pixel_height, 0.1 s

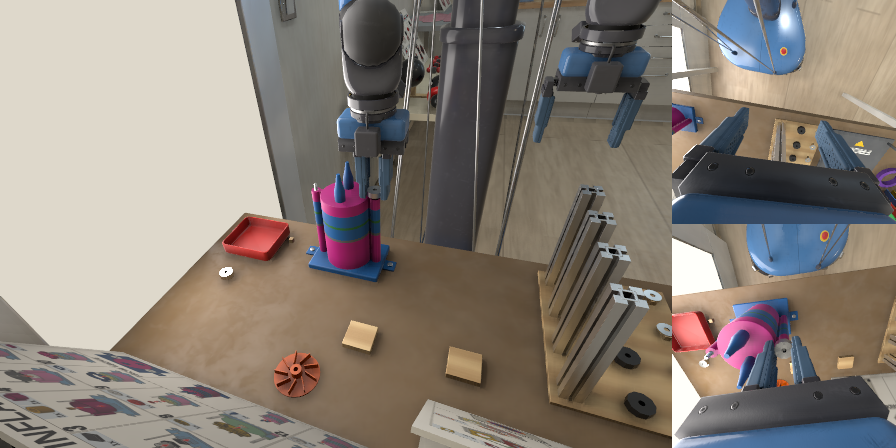R 38 295 479, 0 100 0, 95 0 -30, 23. L 360 249 523, 0 100 0, 93 0 -36, 94. Base. Camera 462, -5 60 80, 100 8 0

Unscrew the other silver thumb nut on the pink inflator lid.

R374187167500448500496 L575134213 B500500500
